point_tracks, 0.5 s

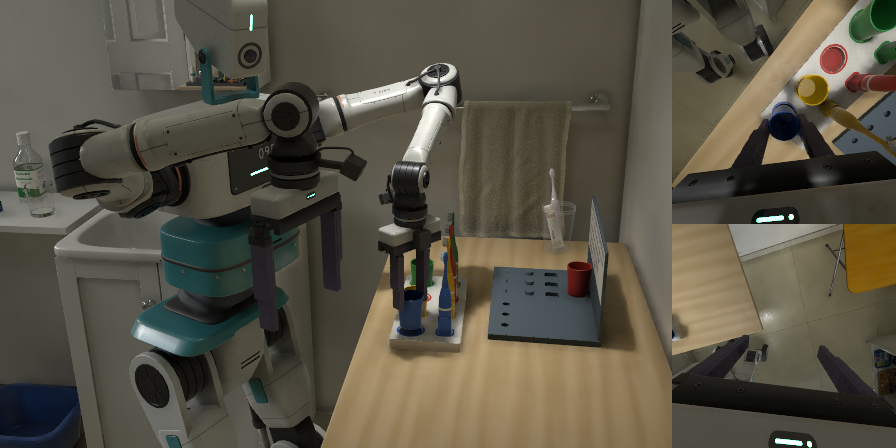R -46 102 1081, 4 94 35, -58 31 -76, 128. L 151 152 1642, 4 93 36, 78 -25 57, 53. Base. Camera 816, -4 -94 -35
0: (296.2, 214.9, 1.039)
1: (332.8, 279.1, 1.137)
2: (265.6, 320.7, 1.025)
10: (409.0, 243.2, 1.600)
11: (422.1, 292.3, 1.663)
12: (395.9, 303.1, 1.622)
base: (0.000, 0.000, 0.000)

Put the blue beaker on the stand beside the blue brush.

10: (410.2, 247.8, 1.601)
11: (422.1, 296.7, 1.665)
12: (397.0, 307.0, 1.625)
